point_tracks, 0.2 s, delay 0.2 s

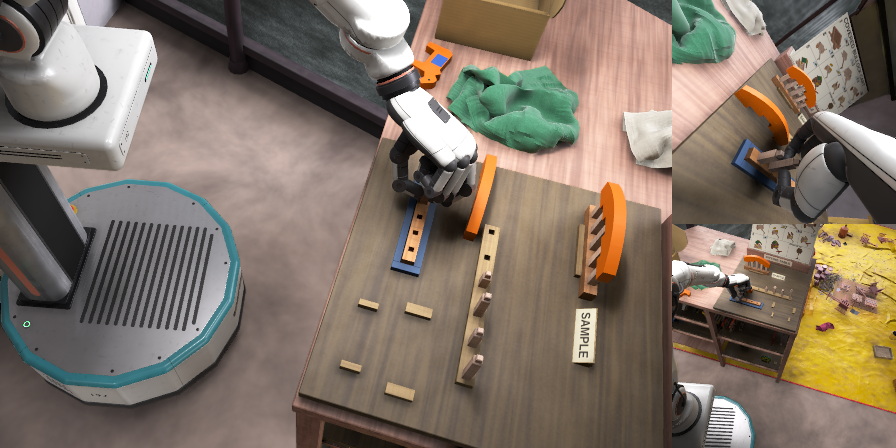R 144 -33 957, -15 82 55, 91 33 -23, 0, tips 22 51 153, 27 78 154, 9 65 86, -14 61 80, -31 59 73. Base. Camera 838, 5 -53 -84
0: (442.7, 135.7, 0.891)
1: (418.0, 200.4, 0.959)
2: (429.7, 204.4, 0.955)
3: (0.022, 0.051, 0.153)
4: (0.027, 0.078, 0.154)
5: (0.009, 0.065, 0.086)
6: (-0.014, 0.061, 0.080)
7: (-0.031, 0.059, 0.073)
base: (0.000, 0.000, 0.000)

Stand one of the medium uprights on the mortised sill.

0: (443.7, 134.7, 0.886)
1: (418.2, 199.4, 0.955)
2: (430.6, 203.7, 0.951)
3: (0.022, 0.050, 0.153)
4: (0.026, 0.079, 0.154)
5: (0.009, 0.065, 0.087)
7: (-0.030, 0.059, 0.073)
